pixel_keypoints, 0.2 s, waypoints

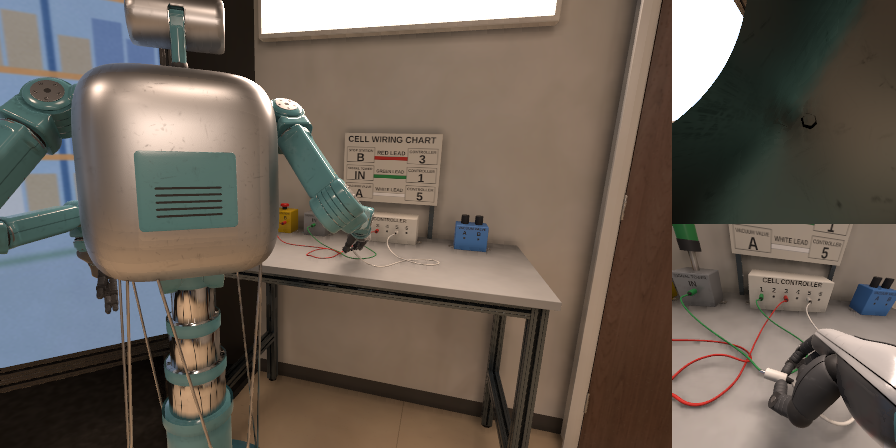R 47 94 1243, -44 72 53, 66 -13 74, 2, tips 18 35 106, 18 58 108, 7 45 63. L -567 191 900, 30 88 -38, 27 -46 -85, 96, tips 15 12 123, 21 -106 124, 4 -106 125. Base. Camera 1228, 3 -98 -20

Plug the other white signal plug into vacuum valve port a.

R529502501512541503513540497t500510495i502490495m500500500 L269548499265603500278623500 B434424501
